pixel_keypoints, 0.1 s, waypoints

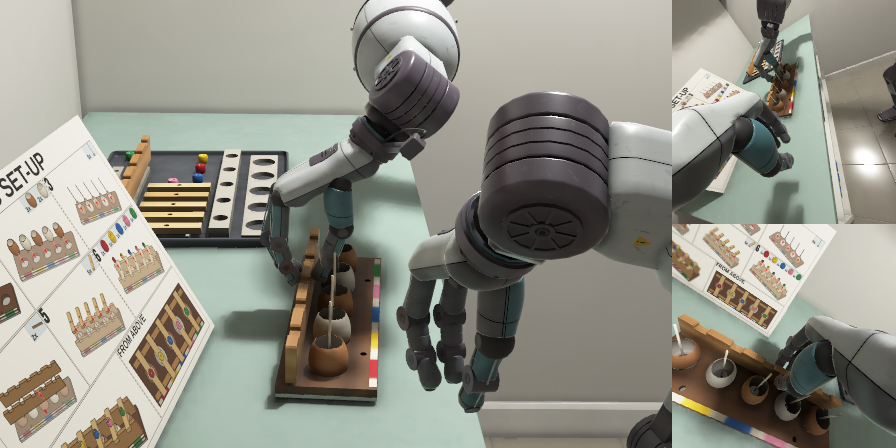R -36 54 1166, -6 94 33, -100 -7 2, 10, tips 21 43 153, 34 73 155, 8 73 154. L 104 129 787, -1 92 39, 41 36 -84, 20, tips 21 -38 153, 30 -78 155, 6 -78 154. Base. Camera 559, 2 -92 -38

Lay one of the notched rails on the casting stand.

R475425500485564500455561500t500495500i500505500m500505500 L630532500635745497608707502t500500500i500500500m500500500 B500500500
